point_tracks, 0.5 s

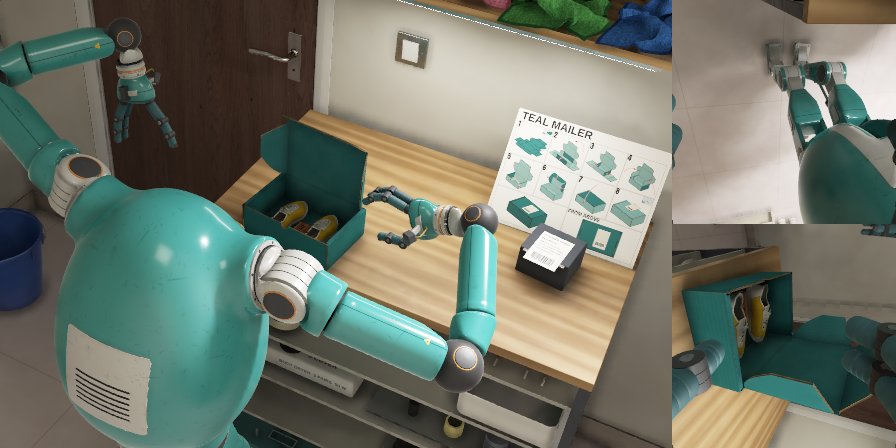R 88 -13 1845, -81 -4 59, -29 -85 -45, 75, tips 0 -47 146, 12 45 147, -12 46 147. L -424 -192 1979, 10 88 46, 87 15 -47, 126, tips 0 75 145, 12 -74 147, -12 -74 147. Base. Camera 2261, 6 -76 -64
0: (427.1, 218.7, 1.774)
1: (383.2, 235.9, 1.867)
2: (370.9, 196.9, 1.824)
3: (0.000, -0.047, 0.146)
4: (0.012, 0.045, 0.147)
5: (-0.012, 0.046, 0.147)
10: (133.9, 85.6, 1.924)
11: (170.6, 140.3, 1.945)
12: (120.1, 133.5, 2.014)
13: (0.000, 0.075, 0.145)
14: (0.012, -0.074, 0.147)
15: (-0.012, -0.074, 0.147)
base: (0.000, 0.000, 0.000)

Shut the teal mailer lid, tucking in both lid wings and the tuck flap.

0: (427.7, 219.0, 1.774)
1: (383.7, 236.3, 1.867)
2: (371.4, 197.1, 1.824)
4: (0.012, 0.046, 0.147)
10: (134.4, 85.8, 1.923)
11: (171.1, 140.5, 1.945)
12: (120.5, 133.6, 2.013)
14: (0.012, -0.075, 0.147)
base: (0.001, 0.019, -0.018)
